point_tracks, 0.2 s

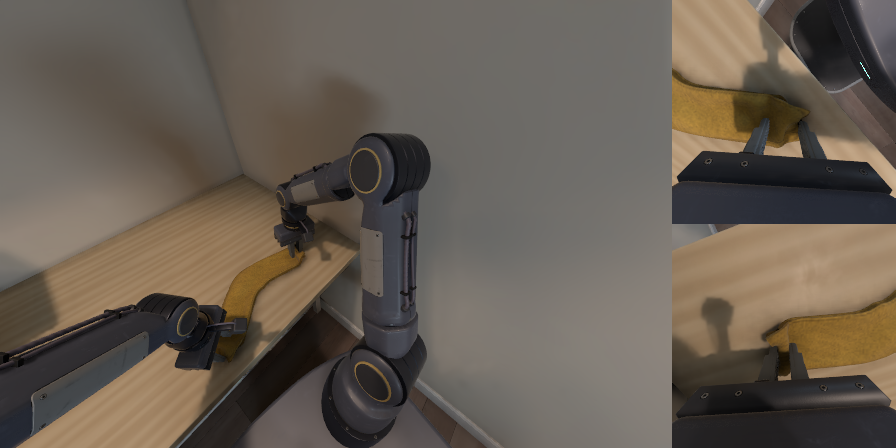R -130 90 721, -10 75 66, -81 33 -49, 14. L -266 285 525, 0 62 78, 0 78 -62, 41. Base. Head -40 45. Camera 724, 0 -71 -71
0: (293.6, 223.2, 0.643)
1: (299.1, 249.0, 0.730)
2: (289.7, 253.1, 0.713)
10: (196.6, 332.5, 0.431)
11: (217.1, 360.1, 0.505)
12: (225.3, 330.6, 0.544)
base: (0.000, 0.000, 0.000)
head: (-0.699, 0.787)

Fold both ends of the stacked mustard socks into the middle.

0: (292.1, 224.9, 0.642)
1: (296.6, 251.0, 0.727)
2: (289.1, 254.3, 0.714)
10: (199.7, 329.8, 0.439)
11: (220.1, 354.5, 0.517)
12: (226.8, 330.1, 0.549)
